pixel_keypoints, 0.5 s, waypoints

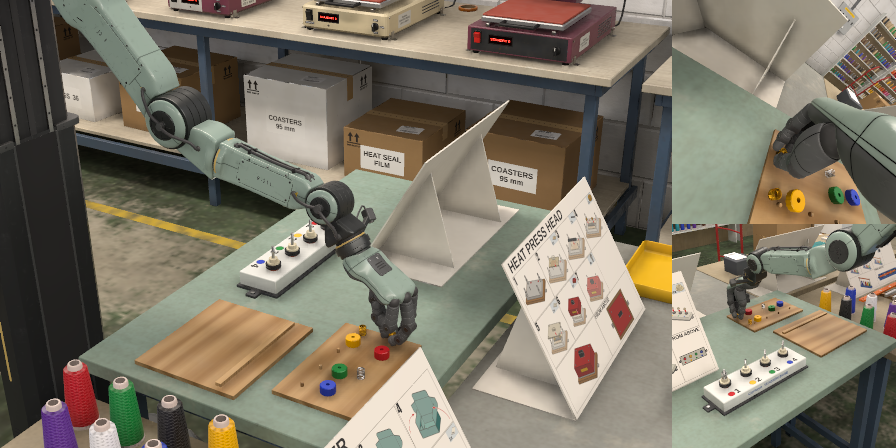R 101 195 1793, 2 90 44, 77 27 -58, 3, tips 19 45 148, 31 66 150, 8 69 150, -13 48 75. Base. Camera 988, -2 -90 -43

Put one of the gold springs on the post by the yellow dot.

R546531506543615505550621506t500505499i499497499m500498499r500501497 B500500500
